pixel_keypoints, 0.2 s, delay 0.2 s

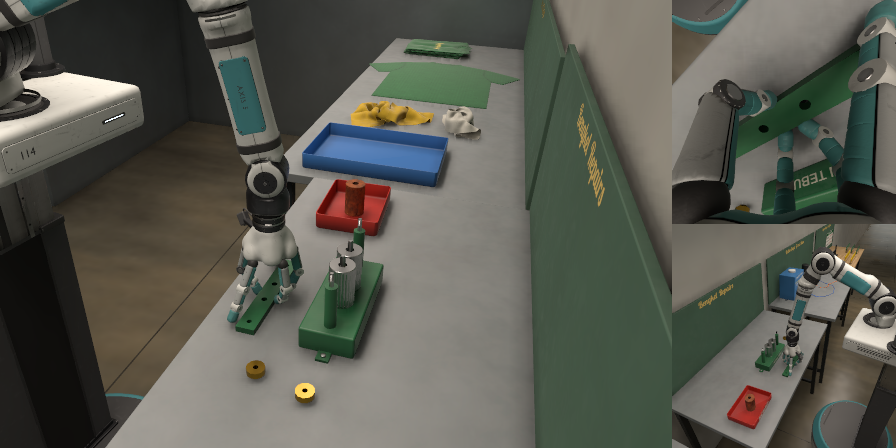R -127 131 1089, -4 87 50, 95 18 -24, 33, tips 0 -25 145, 100 -32 140, 13 20 145, -13 21 145, -99 -32 141. Base. Camera 676, 3 -87 -50

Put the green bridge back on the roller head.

R441481468433561468451567471t500526485i500500500m491480488r509479488l502500501
